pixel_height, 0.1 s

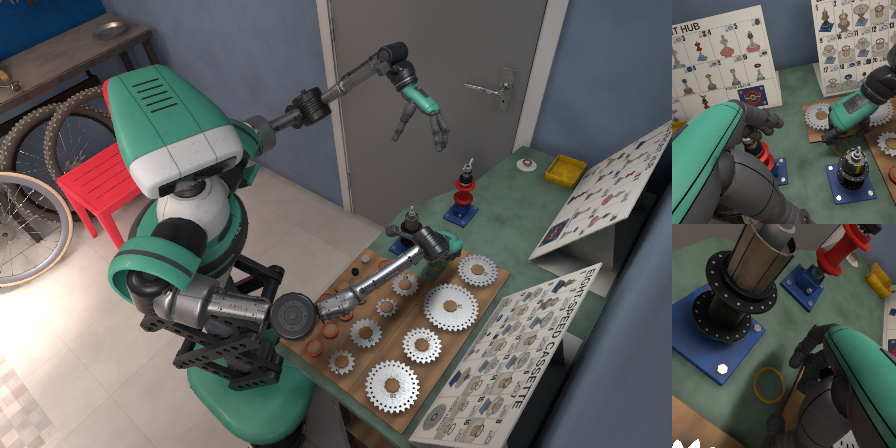R 164 968 716, 0 100 0, 52 0 85, 32, tips 16 14 108, 16 79 109, 6 43 74, -10 41 66, -21 39 59. L 130 723 913, -19 90 -38, -88 1 47, 96, tips 15 12 123, 21 -106 124, 4 -106 125, -13 -107 122, -28 -104 102. Base. Camera 995, -8 74 67, 99 10 0

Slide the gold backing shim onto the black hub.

R437259025500515499501t500500500i500500500m500500500r500500500l500500500 L416141272 B500500500
